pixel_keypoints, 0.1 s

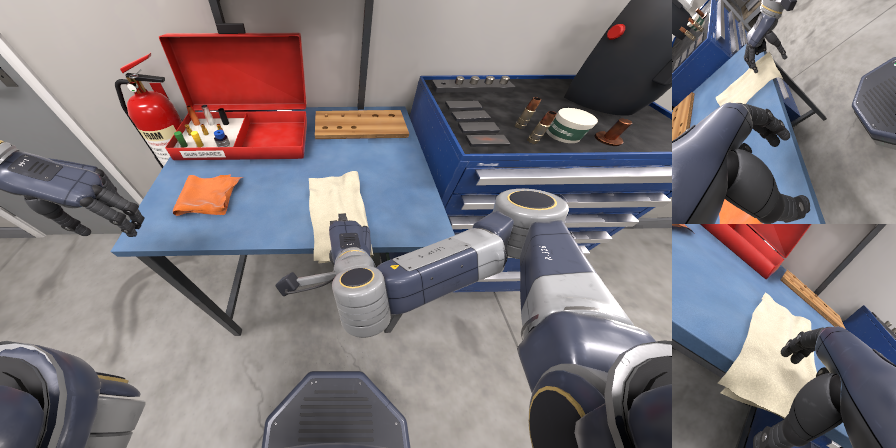R 7 56 548, -2 32 95, -6 -95 32, 88, tips 15 -5 124, 24 98 125, 6 98 125, -9 41 66, -21 39 59. L -391 8 423, 0 61 79, -100 7 -5, 65, tips 15 -7 124, 24 -86 125, 7 -87 125, -10 -41 66, -21 -39 59. Base. Head 0 52. Camera 1339, 0 -61 -79

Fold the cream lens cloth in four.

R505528499503572519501504493t500506500i500496500m500497500r500500499l500500500 L207424499247508500296503499t500499501i500500500m500501501r500500500l500500500
